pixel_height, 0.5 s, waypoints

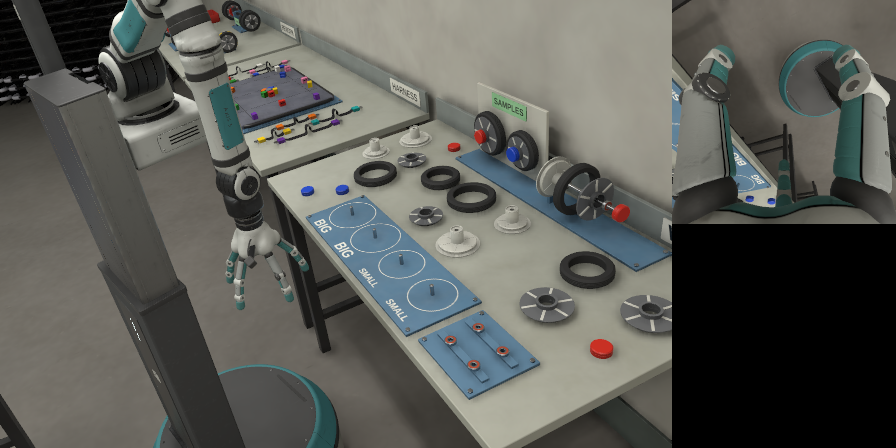R -292 803 1100, 0 100 0, -62 0 78, 158, tips 0 -90 147, 85 -28 147, 53 73 147, -53 73 147, -85 -28 147. Base. Camera 957, -9 53 85, 99 17 0

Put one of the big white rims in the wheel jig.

R279272157499503500484t500512500i489504500m493490500r507490500l511504500
